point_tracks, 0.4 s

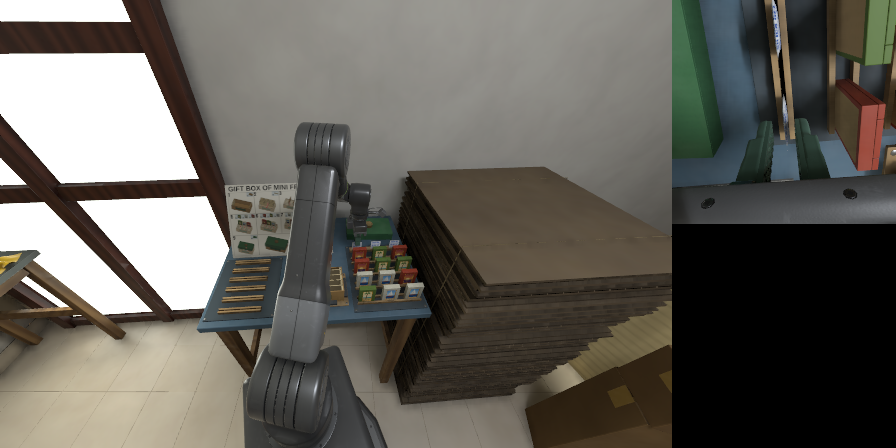R 88 69 933, 0 78 63, 6 63 -77, 18. Base. Camera 1530, 0 -77 -63
0: (357.9, 216.7, 0.857)
1: (355.5, 236.5, 0.947)
2: (356.8, 242.7, 0.918)
base: (0.000, 0.000, 0.000)

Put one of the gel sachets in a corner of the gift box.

0: (358.0, 217.1, 0.857)
1: (355.5, 236.8, 0.948)
2: (356.8, 243.1, 0.918)
